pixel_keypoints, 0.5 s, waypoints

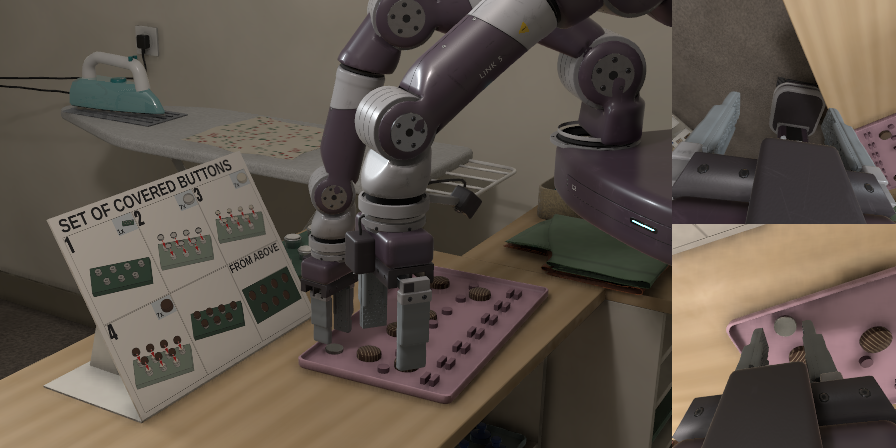R -5 161 1612, 1 94 33, 60 -27 76, 41. L 57 115 1083, 0 94 33, -33 -31 89, 94. Base. Camera 1503, 0 -94 -33

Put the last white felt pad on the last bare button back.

R496566505485684505508663505 L556501500535632500576699500 B500500500
